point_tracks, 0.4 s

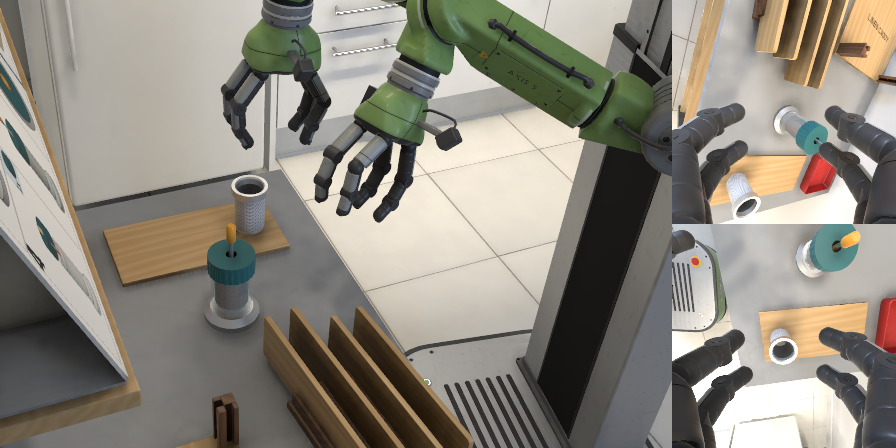R -82 -121 1189, -15 82 56, -92 9 -38, 62, tips 18 -40 147, 18 37 147, -18 37 147, -18 -37 147. L 21 -28 1136, -43 88 21, -55 -7 -83, 66, tips 18 41 146, 18 -41 147, -18 -41 147, -18 41 147. Camera 865, 6 -78 -63
0: (282.0, 41.7, 1.122)
1: (300.5, 126.8, 1.204)
2: (240.3, 130.1, 1.173)
3: (0.018, -0.040, 0.147)
4: (0.018, 0.037, 0.147)
5: (-0.018, 0.037, 0.147)
6: (-0.018, -0.037, 0.147)
10: (395.7, 111.6, 1.111)
11: (332.8, 197.0, 1.100)
12: (370.3, 203.2, 1.172)
13: (0.018, 0.041, 0.146)
14: (0.018, -0.041, 0.147)
15: (-0.018, -0.041, 0.147)
16: (-0.018, 0.041, 0.147)

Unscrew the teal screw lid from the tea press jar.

0: (268.2, 54.2, 1.069)
1: (285.2, 144.0, 1.149)
2: (223.2, 146.7, 1.116)
3: (0.018, -0.038, 0.147)
4: (0.018, 0.038, 0.147)
5: (-0.018, 0.038, 0.147)
6: (-0.018, -0.038, 0.147)
10: (394.1, 112.3, 1.124)
11: (308.3, 173.3, 1.128)
12: (365.3, 212.3, 1.147)
